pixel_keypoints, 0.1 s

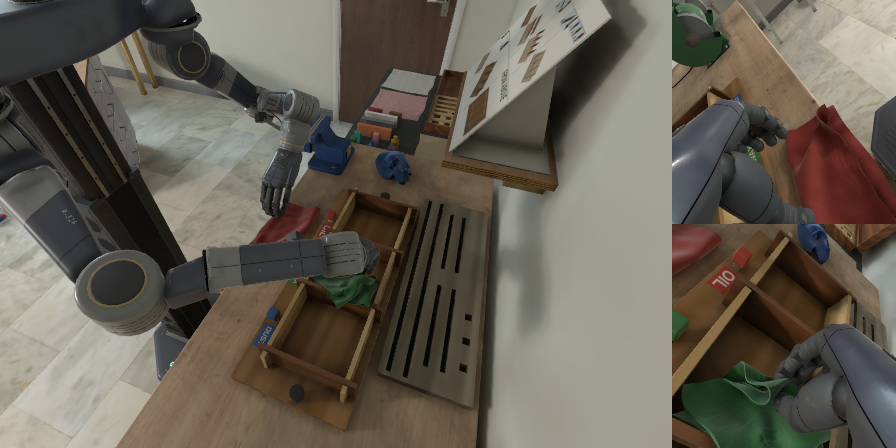R 33 109 763, -2 68 73, 38 -67 63, 1, tips 16 43 122, 21 59 125, 4 60 124, -13 55 122, -28 57 109. L -147 -63 853, -2 68 74, 43 -66 62, 75, tips 15 -2 125, 21 -92 125, 4 -92 125, -12 -93 122, -27 -93 108. Base. Camera 720, 1 -68 -74

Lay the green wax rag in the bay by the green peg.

R518517521513570521516563515t501512495i499491497m500497499r500500500l500500500 L437406500453445503432482497t500500500i500500500m500500500r500500500l500500500 B500500500
